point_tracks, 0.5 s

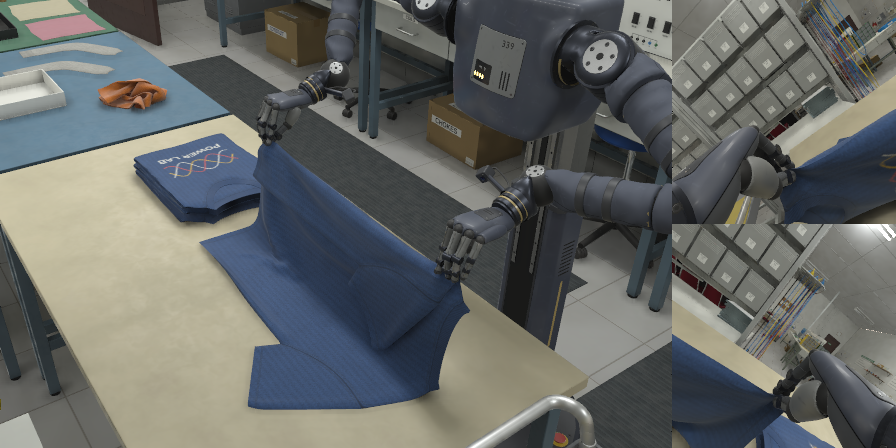R -153 -194 1699, -44 88 20, -71 -19 -68, 0, tips 15 38 125, 22 50 126, 7 51 126, -12 47 121, -27 49 109. L 188 78 1272, -44 88 21, 70 19 69, 0, tips 17 -39 124, 22 -52 126, 3 -46 124, -12 -47 122, -27 -49 109. Base. Camera 1783, 0 -84 -54
0: (290.5, 91.0, 1.675)
1: (271.7, 139.8, 1.706)
2: (265.0, 137.5, 1.693)
3: (0.015, 0.038, 0.125)
4: (0.022, 0.050, 0.126)
5: (0.007, 0.051, 0.126)
6: (-0.012, 0.047, 0.121)
7: (-0.027, 0.049, 0.109)
10: (477.4, 206.7, 1.247)
11: (447.7, 268.9, 1.279)
12: (440.7, 267.2, 1.265)
13: (0.017, -0.039, 0.124)
14: (0.022, -0.052, 0.126)
15: (0.003, -0.046, 0.124)
16: (-0.012, -0.047, 0.122)
17: (-0.027, -0.049, 0.109)
base: (0.000, 0.000, 0.000)

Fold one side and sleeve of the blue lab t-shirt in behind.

0: (307.6, 105.9, 1.721)
1: (291.2, 153.6, 1.757)
2: (284.7, 151.8, 1.743)
3: (0.021, 0.082, 0.100)
4: (0.018, 0.026, 0.113)
5: (0.005, 0.038, 0.119)
6: (-0.012, 0.048, 0.122)
10: (493.7, 222.0, 1.294)
11: (466.9, 281.8, 1.330)
12: (460.0, 280.8, 1.317)
13: (0.021, -0.079, 0.101)
14: (0.018, -0.025, 0.112)
15: (0.005, -0.037, 0.119)
